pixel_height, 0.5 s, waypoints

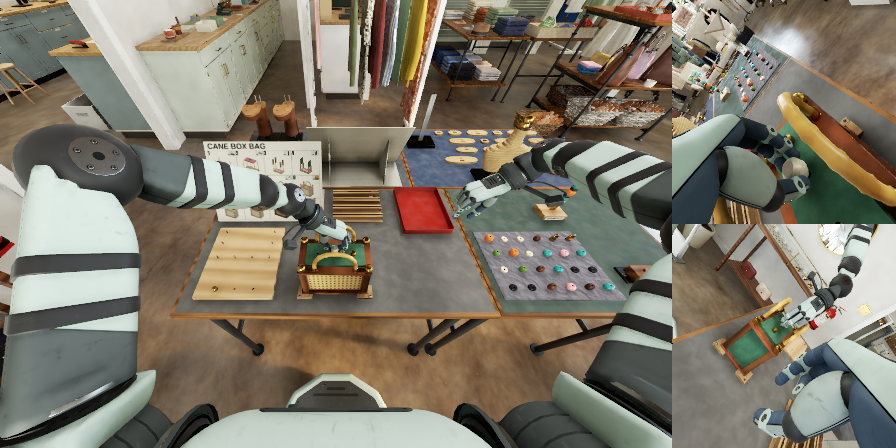R 327 430 383, -17 98 -2, -98 -17 -12, 18, tips 13 18 104, 13 61 106, 5 36 62, -8 34 56. L -5 516 337, 0 100 0, -100 0 -2, 15, tips 14 -26 104, 21 -54 105, 5 -54 105, -9 -37 47. Base. Head 0 50. Camera 682, 0 77 64, 100 0 0

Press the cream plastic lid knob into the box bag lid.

R462214252500500500501t500500500i500500500m500500500r501500500 L334248163500500500486t501483494i498509497m501508497r500500500 B500500500 E501500
